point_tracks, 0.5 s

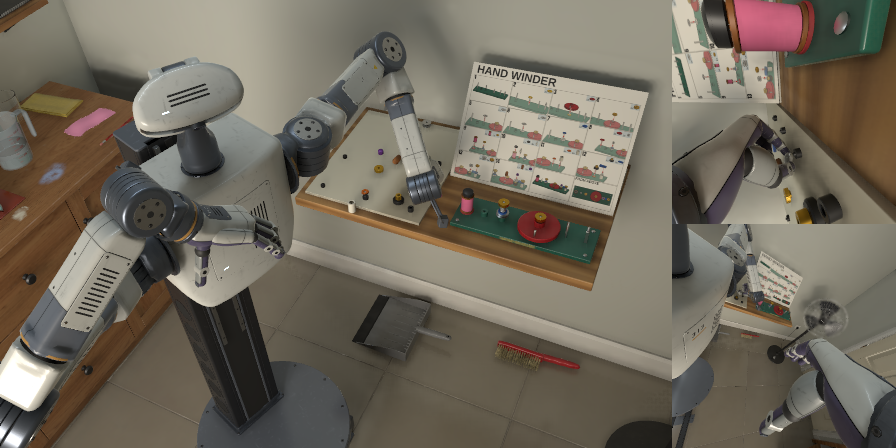R -153 56 1006, 8 71 70, 83 -44 35, 96, tips 15 -12 123, 21 106 124, 4 106 125, -13 107 122, -28 104 102. L 209 -110 1755, -42 7 90, -77 50 -40, 2, tips 15 -35 124, 16 -59 126, 6 -44 66, -10 -41 59, -21 -41 53. Base. Camera 1186, -9 -71 -70
0: (218.0, 202.3, 0.922)
1: (200.2, 278.1, 0.986)
2: (267.3, 242.6, 1.026)
3: (0.015, -0.012, 0.123)
4: (0.021, 0.106, 0.124)
5: (0.004, 0.106, 0.125)
6: (-0.013, 0.107, 0.122)
7: (-0.028, 0.104, 0.102)
10: (439.5, 175.1, 1.646)
11: (410.8, 183.3, 1.750)
12: (416.8, 179.3, 1.759)
13: (0.015, -0.035, 0.124)
14: (0.016, -0.059, 0.126)
15: (0.006, -0.044, 0.066)
16: (-0.010, -0.041, 0.059)
17: (-0.021, -0.041, 0.053)
base: (0.000, 0.000, 0.000)

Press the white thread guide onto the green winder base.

0: (218.1, 202.2, 0.922)
1: (200.3, 278.0, 0.986)
2: (267.4, 242.5, 1.026)
10: (436.3, 151.0, 1.565)
11: (406.6, 160.9, 1.669)
12: (412.4, 157.3, 1.677)
13: (0.016, -0.041, 0.122)
14: (0.017, -0.052, 0.123)
16: (-0.010, -0.042, 0.059)
